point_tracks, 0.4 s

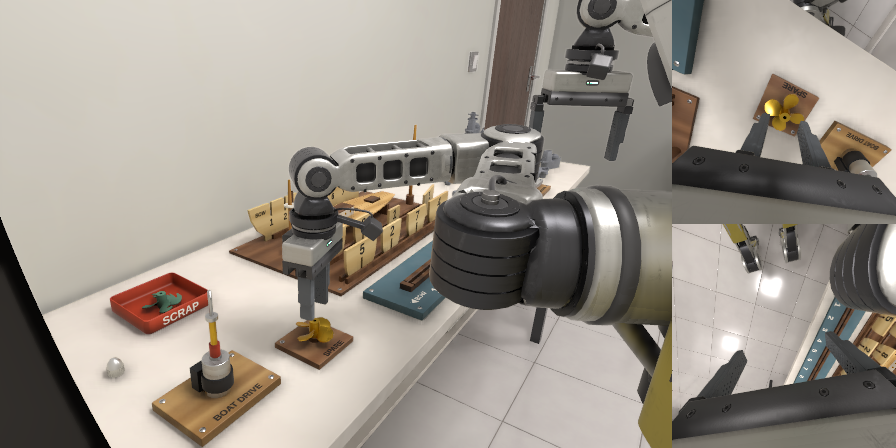R 374 -116 757, -1 93 38, -100 -5 7, 110. L -33 122 735, -1 93 38, -39 34 -86, 40. Base. Camera 1265, 1 -93 -38
0: (586.8, 70.8, 0.712)
1: (613.4, 151.4, 0.753)
2: (528.7, 148.6, 0.762)
10: (313.1, 230.7, 0.690)
11: (304.9, 312.2, 0.710)
12: (321.5, 293.3, 0.761)
base: (0.000, 0.000, 0.000)

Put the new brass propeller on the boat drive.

10: (312.8, 245.2, 0.698)
11: (305.9, 324.2, 0.720)
12: (320.3, 307.0, 0.765)
